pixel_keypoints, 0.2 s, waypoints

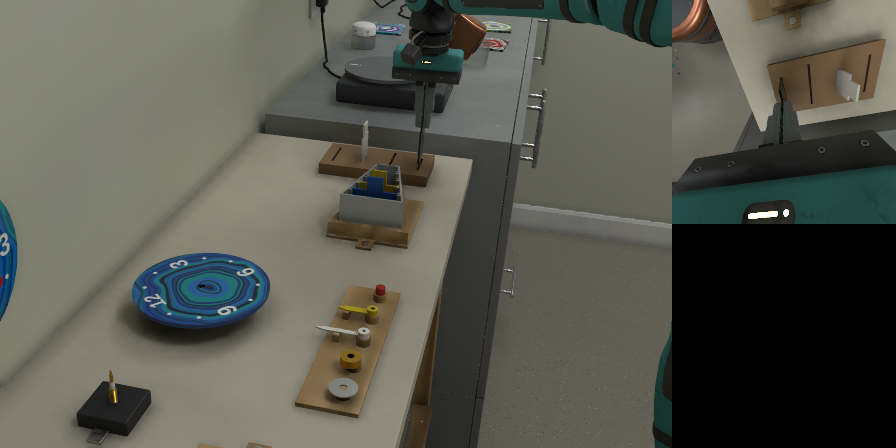R 149 -178 1372, -3 89 45, -97 -13 19, 2. Camera 568, 3 -89 -46

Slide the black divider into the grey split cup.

R588200467588308470578308466
